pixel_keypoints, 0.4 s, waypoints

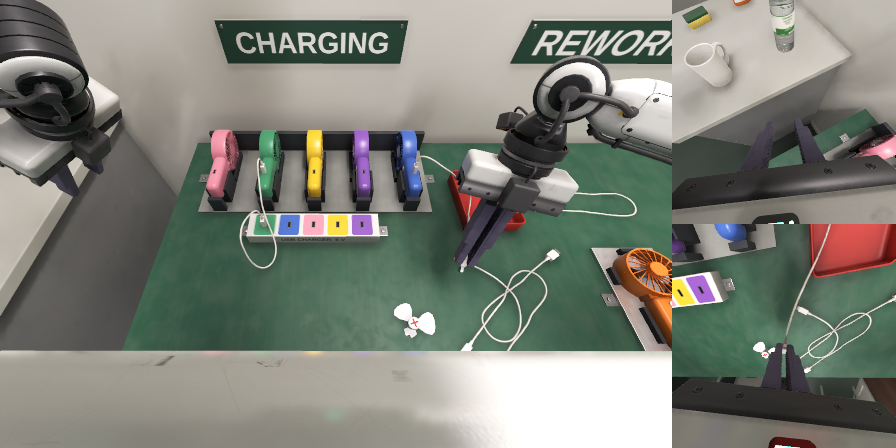R 215 52 472, -15 77 62, 96 26 -10, 8. L -393 -73 442, -54 27 80, 34 -80 50, 38. Base. Head 0 58. Camera 531, 0 -53 -85

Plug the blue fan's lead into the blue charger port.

R616413338574494421587499426 L230369501 B500500500 E501500
